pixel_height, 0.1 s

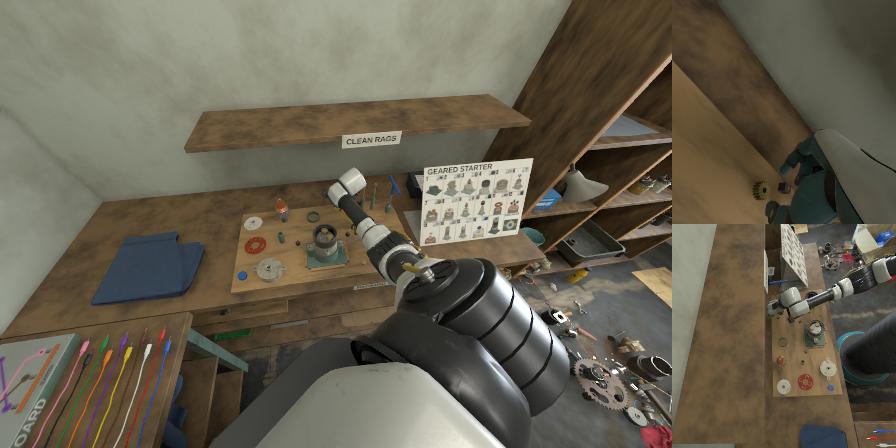R 69 656 699, 25 97 5, -21 0 98, 20, tips 15 22 124, 15 71 125, 6 43 74, -9 40 66, -21 39 60. Base. Head -44 49. Camera 724, 0 75 66, 100 0 0

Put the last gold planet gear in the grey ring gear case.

R351200068500500500501t500500500i500500500m500500500r500500500l499500500 B500500500 E501500
